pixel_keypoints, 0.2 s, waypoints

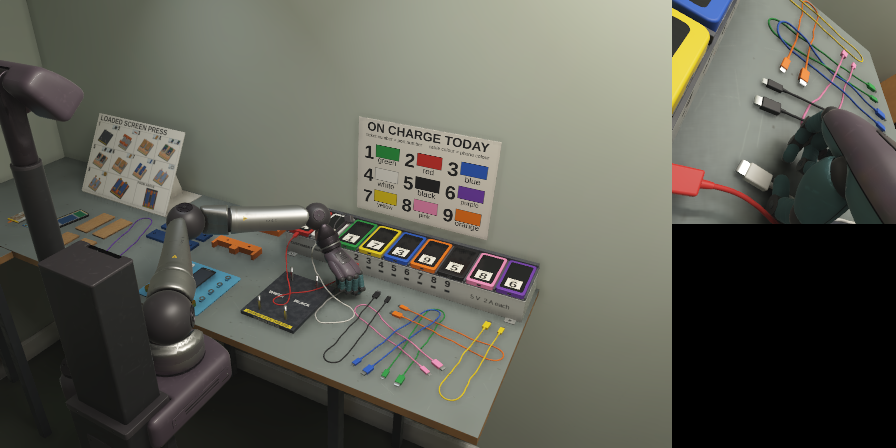R 36 194 1641, -1 87 49, 71 35 -61, 6, tips 17 32 107, 18 62 108, 6 44 74, -10 40 66, -22 39 60. Base. Camera 1802, 0 -87 -49

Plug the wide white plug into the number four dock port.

R509546507507598505510602508t500500500i500500500m500500499l501500499 B500500500
